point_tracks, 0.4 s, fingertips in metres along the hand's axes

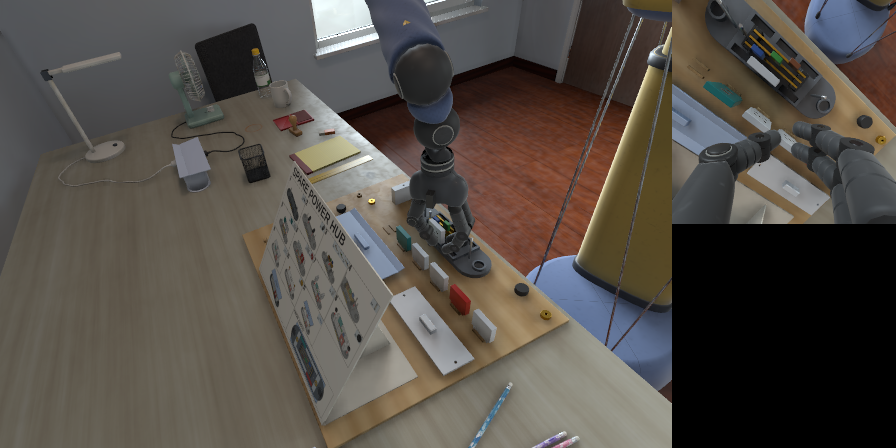R 220 32 834, 18 76 63, 86 19 -48, 13, tips 0 -15 177, 15 20 178, -15 21 178. Camera 707, -13 -75 -65
0: (437.1, 192.8, 0.759)
1: (430.7, 236.5, 0.842)
2: (446.0, 239.7, 0.826)
3 thumb: (0.000, -0.015, 0.177)
4 index: (0.015, 0.020, 0.178)
5 middle: (-0.015, 0.021, 0.178)

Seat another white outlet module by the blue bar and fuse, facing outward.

0: (438.1, 208.7, 0.736)
1: (432.2, 254.6, 0.814)
2: (446.9, 249.5, 0.816)
5 middle: (-0.015, 0.020, 0.178)
